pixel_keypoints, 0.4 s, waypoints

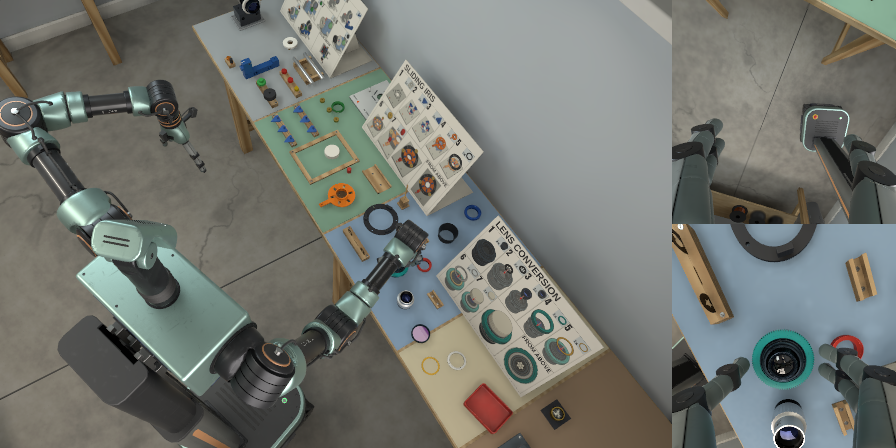R 189 117 1609, -4 36 93, 98 -16 10, 75, tips 0 -47 145, 12 46 147, -12 46 147. L -438 -203 1525, -2 47 88, 76 58 -29, 126, tips 0 75 145, 12 -74 147, -12 -74 147. Base. Camera 1535, 1 -47 -88

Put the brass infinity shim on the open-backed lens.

R568533487544556487577547488t500500500i500500500m500500500 L338355500 B500501500
